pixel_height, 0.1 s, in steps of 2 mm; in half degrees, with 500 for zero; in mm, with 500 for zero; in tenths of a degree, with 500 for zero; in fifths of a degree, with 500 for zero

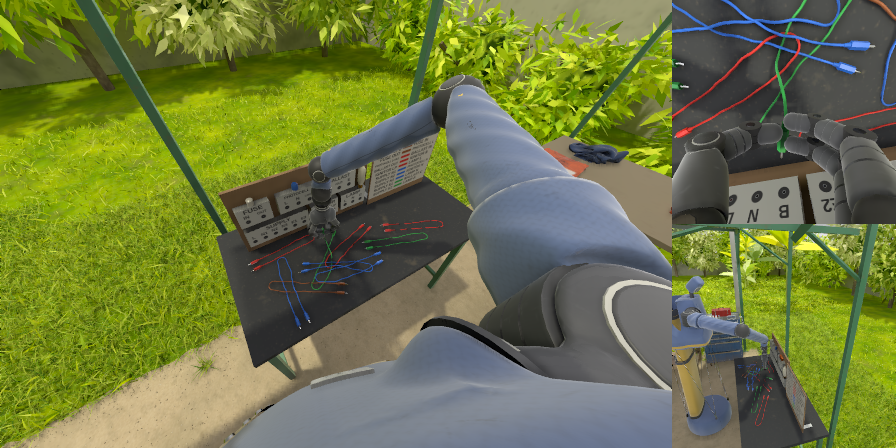R -58 816 645, -1 100 3, -97 0 -25, 1, tips 0 -13 159, 15 9 161, -15 12 161. Base. Head -23 49. Camera 913, 0 76 65, 100 0 0

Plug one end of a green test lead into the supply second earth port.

R316233055500476500499t500521485i500484489m500480488 B500500500
